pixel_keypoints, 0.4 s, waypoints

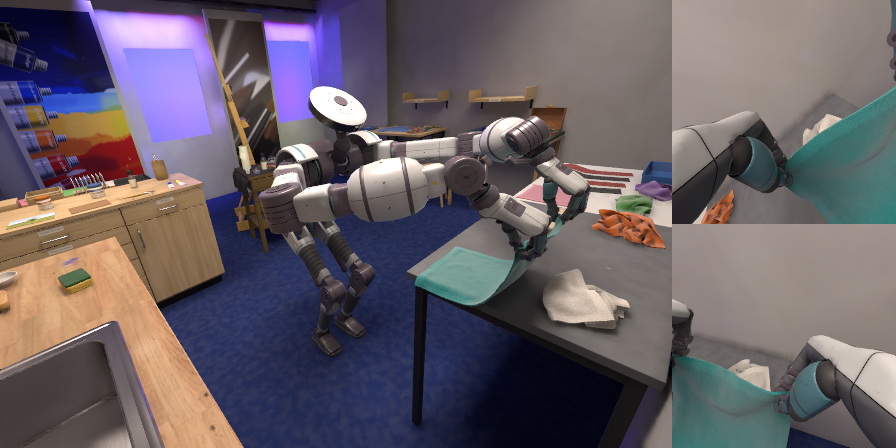R 457 58 742, 39 69 61, 65 25 -71, 0, tips 22 44 154, 30 65 156, 4 60 154. L 640 -20 880, 21 84 50, -65 -27 71, 0, tips 21 -48 155, 25 -66 155, 6 -62 155. Base. Camera 1407, -8 -91 -41

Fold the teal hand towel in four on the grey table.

R685479502681531501690534501t504534486i499477490m502491495 L727429500715485503727489496t504465485i504522490m501511494 B500499500
